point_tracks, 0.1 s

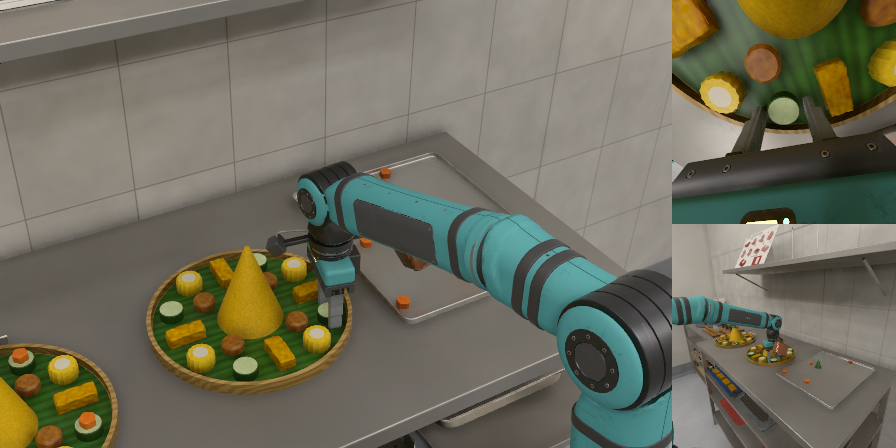R -10 138 1514, -1 81 58, -29 -56 78, 48. Base. Camera 1023, 2 -81 -58
0: (329.5, 249.0, 1.444)
1: (334.7, 321.5, 1.488)
2: (322.9, 294.8, 1.541)
base: (0.000, 0.000, 0.000)

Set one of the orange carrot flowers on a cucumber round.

0: (331.5, 239.2, 1.434)
1: (336.6, 312.4, 1.477)
2: (324.7, 285.8, 1.530)
